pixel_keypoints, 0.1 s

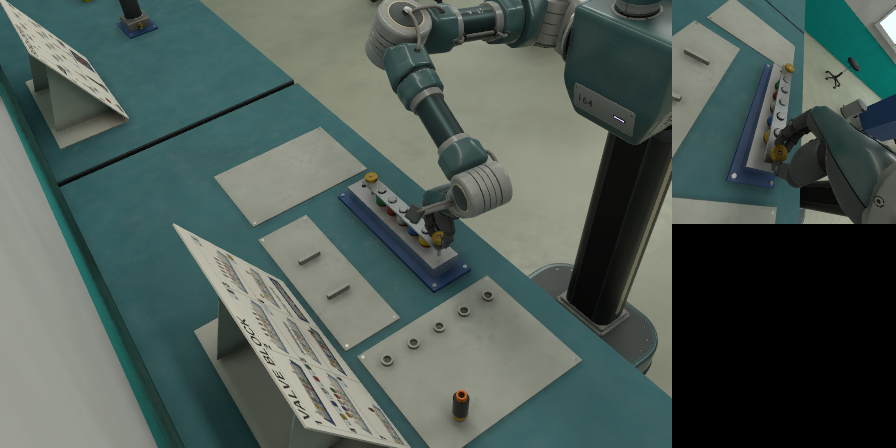R 191 20 1131, 11 70 71, -33 -65 69, 18, tips 14 28 124, 23 62 126, 6 60 125, -10 43 56, -22 41 51. Base. Camera 1733, -11 -70 -71

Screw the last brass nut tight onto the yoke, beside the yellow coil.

R603445500606522505600510496t504518495i498488496m500494497r500500500l500500500 B500500500
